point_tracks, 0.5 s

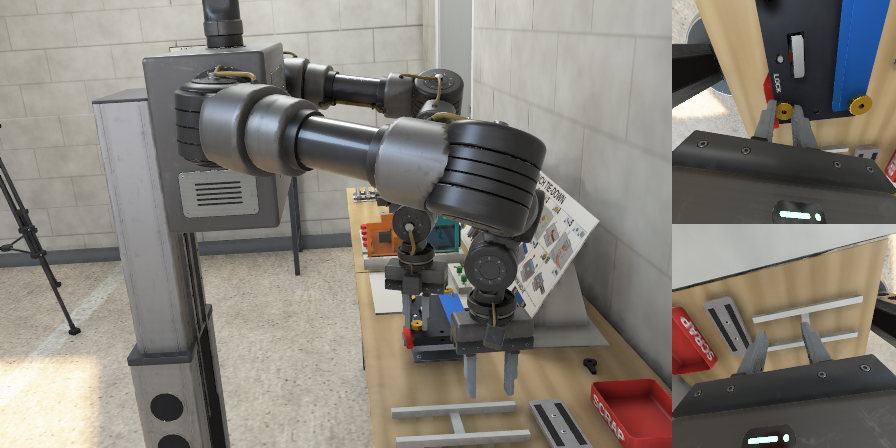R 234 247 920, 7 94 32, -100 7 -1, 46. L 156 188 1162, 6 95 32, 94 6 -34, 22. Base. Camera 637, -6 -95 -32
0: (490.5, 315.0, 0.881)
1: (510.9, 384.1, 0.920)
2: (467.4, 387.4, 0.919)
10: (415.2, 263.1, 1.124)
11: (427.1, 322.2, 1.155)
12: (405.5, 319.7, 1.170)
base: (0.000, 0.000, 0.000)

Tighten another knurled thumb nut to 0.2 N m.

0: (490.7, 315.1, 0.881)
1: (511.0, 384.2, 0.920)
2: (467.5, 387.4, 0.919)
10: (415.6, 263.0, 1.125)
11: (417.8, 323.2, 1.154)
12: (415.0, 318.4, 1.173)
